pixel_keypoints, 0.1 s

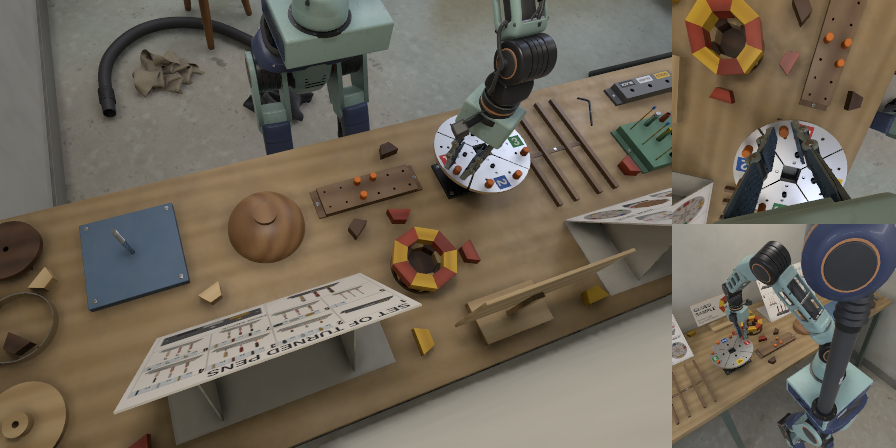R 262 -125 886, -9 45 89, -76 -60 23, 28. Base. Camera 1662, 8 -45 -89

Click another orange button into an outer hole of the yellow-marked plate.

R639343477628410479608390480 B500500500
